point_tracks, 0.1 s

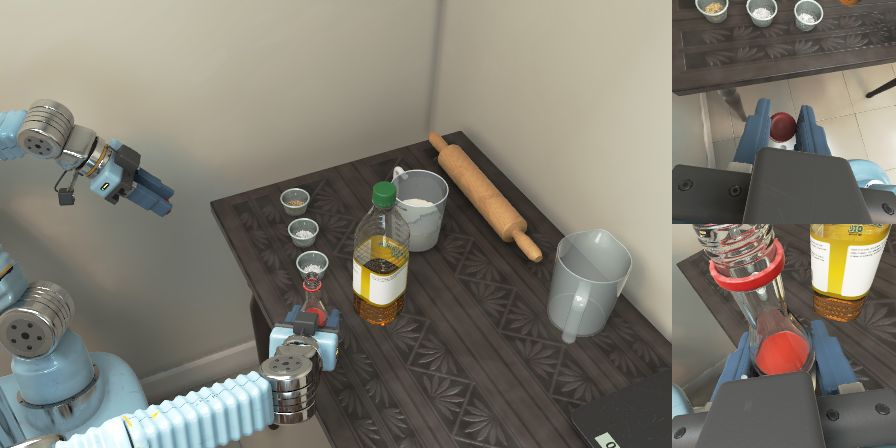R -32 148 1212, 13 -30 95, 99 10 -11, 50. L -296 -40 1325, 71 48 51, 8 67 -74, 26. Camera 1792, 0 -74 -67
0: (301.0, 351.9, 1.099)
1: (292.5, 314.7, 1.216)
2: (336.3, 319.7, 1.208)
10: (101.7, 162.9, 1.263)
11: (160.9, 208.5, 1.308)
12: (163.3, 190.9, 1.342)

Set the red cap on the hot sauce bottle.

0: (271.3, 338.5, 1.116)
1: (259.5, 304.8, 1.231)
2: (297.2, 305.2, 1.230)
10: (101.4, 162.9, 1.263)
11: (161.4, 203.5, 1.317)
12: (162.4, 195.7, 1.332)
